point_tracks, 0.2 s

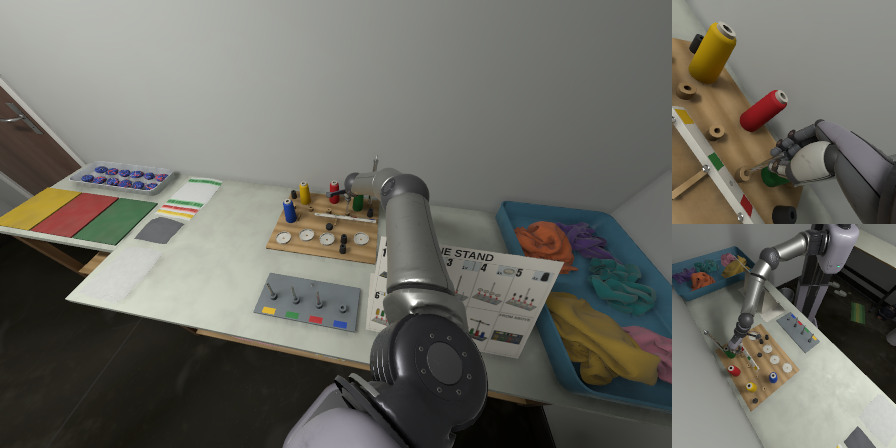R 49 -99 911, 0 60 80, 1 -80 60, 0, tips 13 34 105, 20 48 105, 6 44 105, -8 34 55. Base. Head -45 49. Camera 716, 0 -66 -75
0: (348.6, 175.7, 0.815)
1: (347.2, 200.4, 0.905)
2: (347.1, 196.8, 0.917)
3: (0.013, 0.034, 0.105)
4: (0.020, 0.048, 0.105)
5: (0.006, 0.044, 0.105)
6: (-0.008, 0.034, 0.055)
base: (0.000, 0.000, 0.000)
head: (-0.791, 0.849)

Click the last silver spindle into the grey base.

0: (348.6, 175.7, 0.815)
1: (347.2, 200.3, 0.905)
2: (347.1, 196.7, 0.917)
3: (0.014, 0.041, 0.103)
4: (0.019, 0.043, 0.104)
5: (0.006, 0.042, 0.104)
6: (-0.008, 0.034, 0.052)
